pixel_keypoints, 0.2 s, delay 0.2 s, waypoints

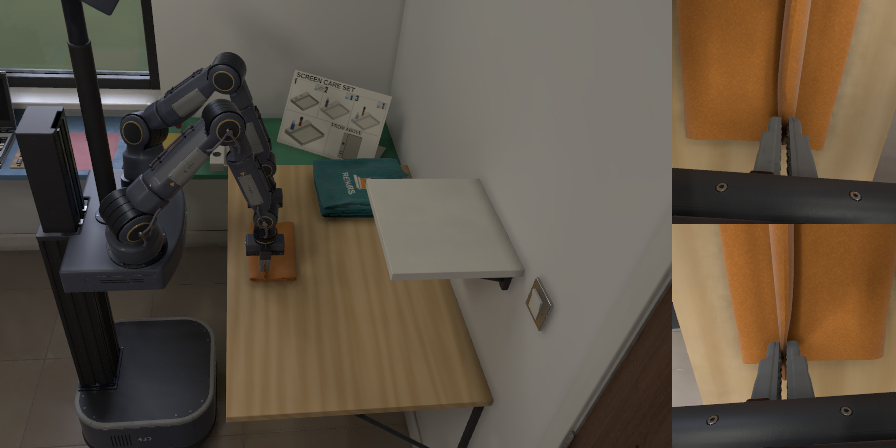R -217 130 1871, -10 72 69, 99 -1 15, 5. L -235 -7 2030, -8 79 60, -99 2 -15, 5. Base. Camera 2172, 9 -76 -64

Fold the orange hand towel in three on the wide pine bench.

R424521499413562497434562500 L425451499414496498434495501 B500500500
